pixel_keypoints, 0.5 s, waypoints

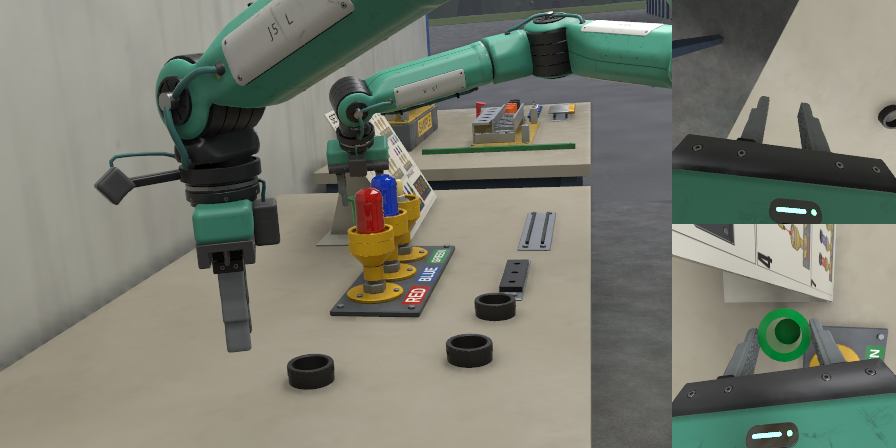R 51 -51 1648, 11 79 60, 99 -7 -10, 57. L -87 94 772, 8 97 22, -8 -22 97, 34. Base. Camera 442, -8 -97 -23

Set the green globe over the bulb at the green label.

R543296515529393490567389490 L387459500403639500402670500 B500500500
